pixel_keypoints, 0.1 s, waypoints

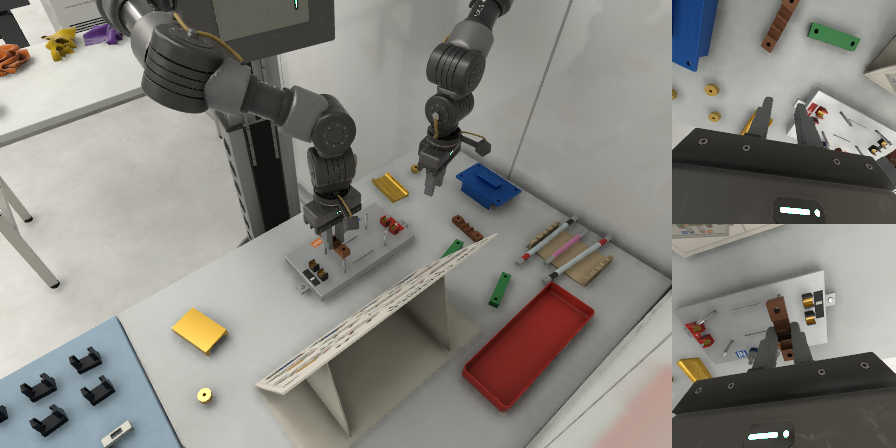R -4 34 918, 2 68 73, -79 46 -40, 19. L 226 -89 998, 2 68 73, -61 59 -54, 32. Base. Camera 797, -2 -68 -73

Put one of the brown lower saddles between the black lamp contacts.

R495464503501521498494527507 L604378499 B500500500
